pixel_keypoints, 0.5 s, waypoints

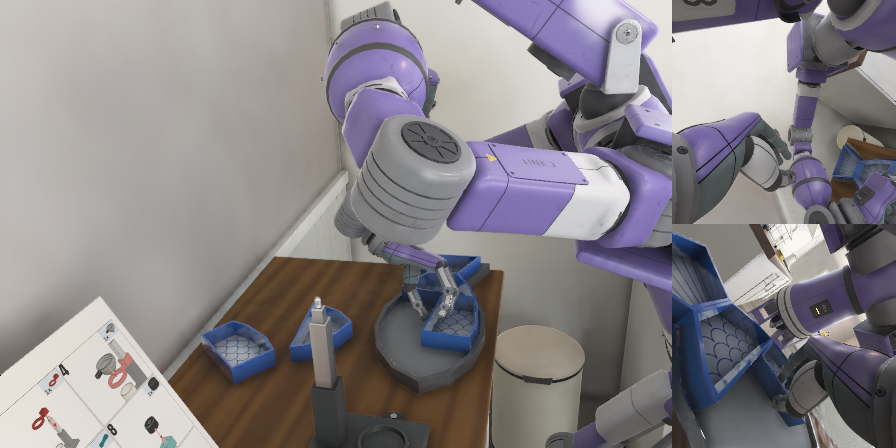R 172 153 1070, 17 98 -8, 92 -19 -34, 17, tips 15 30 124, 22 62 125, 4 62 125, -12 61 121. L 117 -157 969, -6 67 74, -66 53 -53, 16, tips 15 -31 125, 21 -63 125, 4 -62 125, -13 -63 121. Base. Camera 1417, -8 -92 -39

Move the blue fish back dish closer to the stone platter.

R581507490575612494607606484t500487501i499514500m500515501r500516501 L584254500564360499580343501t500500500i500500500m500500500r500501500 B500500500
